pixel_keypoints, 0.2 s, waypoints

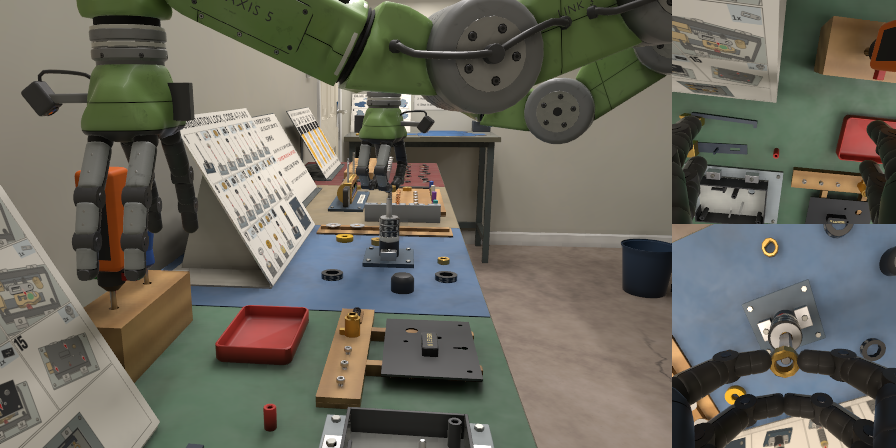R 82 -58 1043, 0 97 23, -43 21 -88, 17, tips 19 -16 131, 18 17 130, -18 5 130, -18 -7 131. L -168 13 513, 1 97 23, 4 -23 97, 126, tips 18 74 147, 18 -74 147, -18 -74 147, -18 74 147. Base. Camera 306, -1 -97 -23

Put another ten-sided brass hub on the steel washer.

R546361503546459497542462509t500504498i500494498m500495497r500505498 L299314500 B500500500
